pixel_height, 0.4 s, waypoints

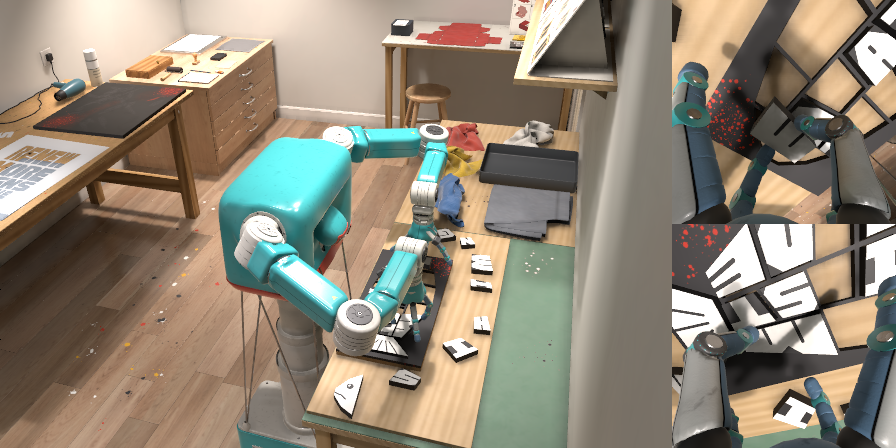R 146 1136 1306, -1 100 0, 99 1 15, 67, tips 0 -40 123, 96 0 108, 0 40 123, -90 0 114. L 208 1132 1568, -2 100 -6, -43 -6 -90, 32, tips 0 23 123, 86 0 116, 0 -22 123, -91 0 113. Base. Camera 1212, -2 54 84, 100 4 0

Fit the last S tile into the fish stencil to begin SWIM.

R407345076499556500501t500500500i500500500m500500500r497500497 L396268079498498501485t500496499i500500500m500506498r500500500 B500500500
